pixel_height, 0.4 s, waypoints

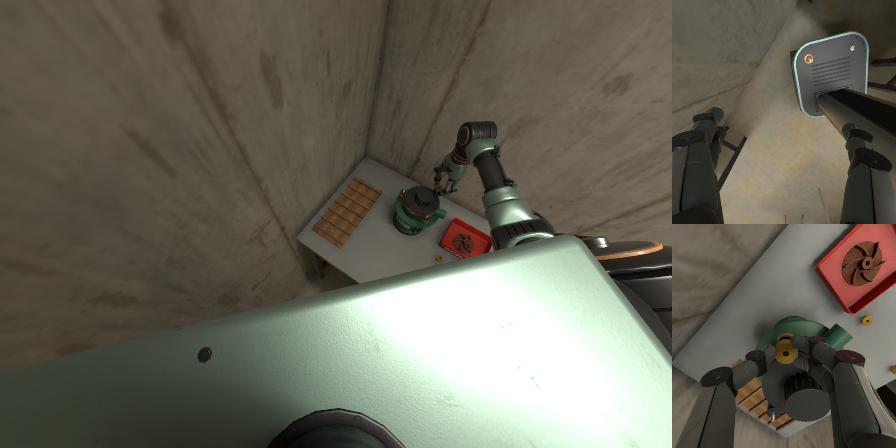R 374 671 475, -1 100 0, 25 0 -97, 14, tips 0 -16 145, 12 15 146, -12 16 147. L -273 813 -107, 0 100 0, 100 0 -4, 126, tips 0 75 146, 12 -74 147, -12 -74 147. Base. Camera 867, 0 90 44, 100 0 0

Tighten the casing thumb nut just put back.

R439185199500495500486t500506498i500496499m500496499 L246370053t500500500i500500500m500500500 B500500500
